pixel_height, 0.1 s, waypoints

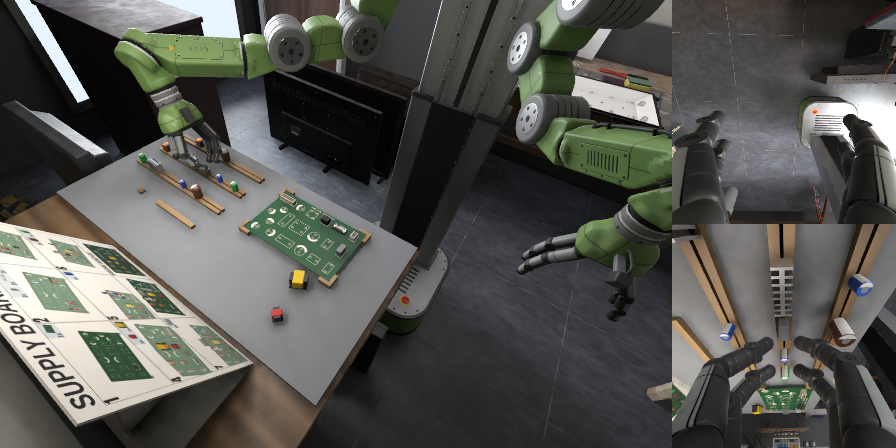R -303 513 628, 35 91 -24, 56 0 83, 22, tips 18 -19 147, 18 19 147, -18 18 147, -18 -18 146. L 437 461 274, 0 100 0, -82 0 57, 126, tips 18 74 147, 18 -74 147, -18 -74 147, -18 74 147. Base. Camera 579, 4 76 65, 100 -5 0

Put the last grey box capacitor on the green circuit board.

R206164054500500500501i500500500m500500500r500500500 L568282117500500500500 B500501500
